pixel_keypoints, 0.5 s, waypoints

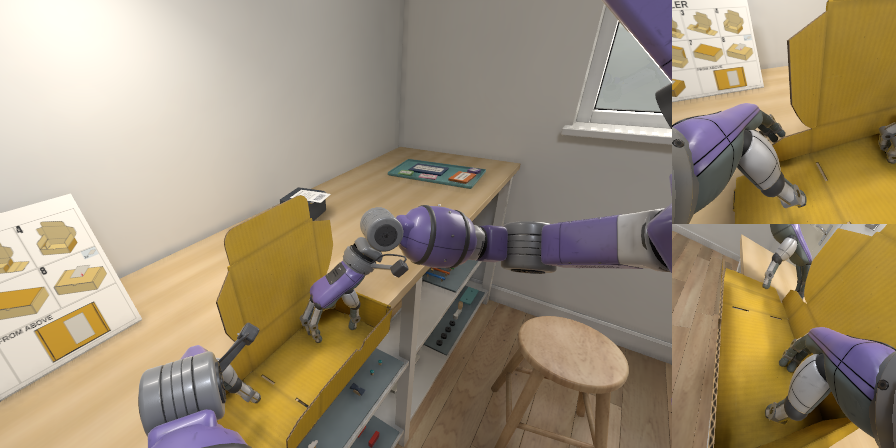R -4 207 694, 4 89 45, -95 18 -27, 57, tips 15 9 124, 24 82 125, 7 81 125, -10 41 60. L -166 250 560, 33 59 74, 81 23 -54, 83, tips 15 2 124, 21 -96 125, 4 -96 125, -12 -97 122. Base. Camera 516, -4 -89 -45

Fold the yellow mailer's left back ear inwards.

R495588510515654508481669510t500504500i500501500r500500504 L366709465435766474394722466t500494500i500505500m500505500r500507500 B501500500
